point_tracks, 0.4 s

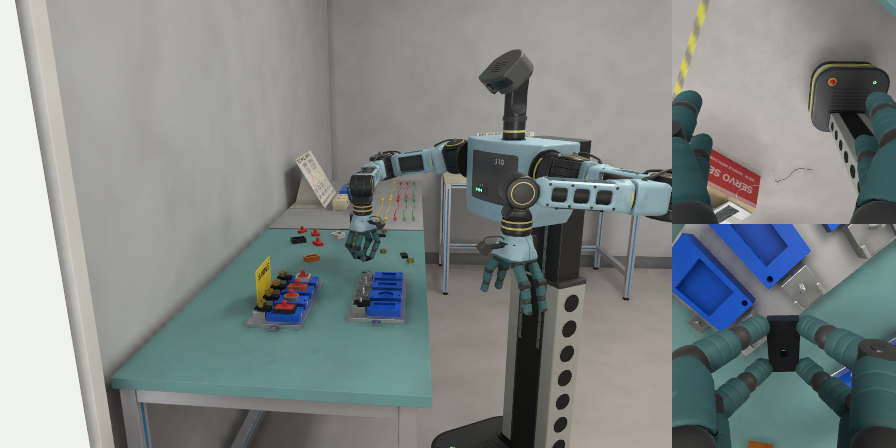R 86 97 1637, 3 97 26, -76 19 -63, 18, tips 19 -17 130, 19 17 130, -19 17 131, -19 -17 130. L 364 147 1078, 3 97 25, -37 -22 90, 112, tips 19 66 131, 19 -66 131, -19 -66 131, -19 66 131. Base. Camera 621, -3 -97 -25
0: (361.7, 216.9, 1.605)
1: (366.7, 252.5, 1.648)
2: (358.0, 255.3, 1.625)
3: (0.019, -0.017, 0.130)
4: (0.019, 0.017, 0.130)
5: (-0.019, 0.017, 0.131)
6: (-0.019, -0.017, 0.130)
10: (514.7, 238.4, 1.048)
11: (490.9, 283.8, 1.137)
12: (534.3, 305.7, 1.018)
13: (0.019, 0.066, 0.131)
14: (0.019, -0.066, 0.131)
15: (-0.019, -0.066, 0.131)
16: (-0.019, 0.066, 0.131)
base: (0.000, 0.000, 0.000)

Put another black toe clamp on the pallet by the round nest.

0: (363.3, 237.2, 1.512)
1: (364.4, 274.8, 1.553)
2: (363.1, 277.6, 1.531)
3: (0.019, -0.002, 0.123)
4: (0.019, -0.009, 0.117)
5: (-0.019, -0.009, 0.117)
6: (-0.019, 0.009, 0.117)
10: (515.0, 238.6, 1.047)
11: (491.1, 283.9, 1.136)
12: (534.5, 306.1, 1.018)
